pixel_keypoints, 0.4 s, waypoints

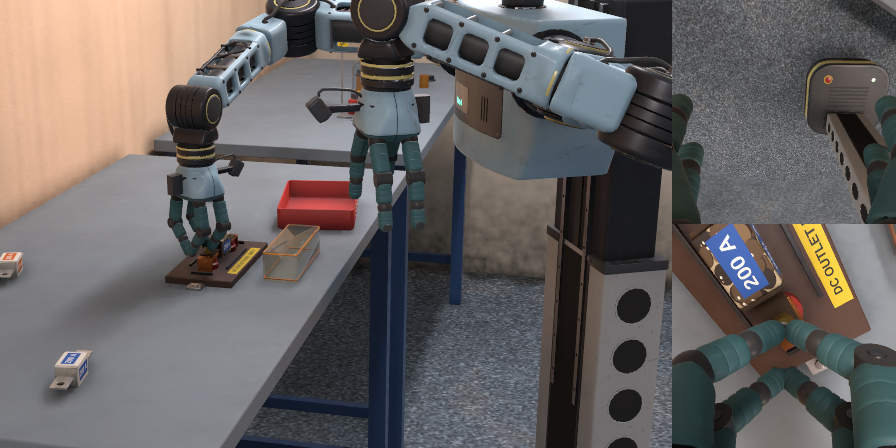R -216 33 1770, 0 95 30, 72 21 -66, 0, tips 19 -7 128, 19 8 129, -19 4 130, -19 -5 130. L 57 -25 1284, 0 95 30, -24 -29 93, 112, tips 19 66 131, 19 -66 131, -19 -66 131, -19 66 131. Base. Camera 1466, 0 -95 -30

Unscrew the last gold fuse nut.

R364422499361530498371533501t500533474i500453450m500455446r500545447 L549313500533445500565492500 B500500500
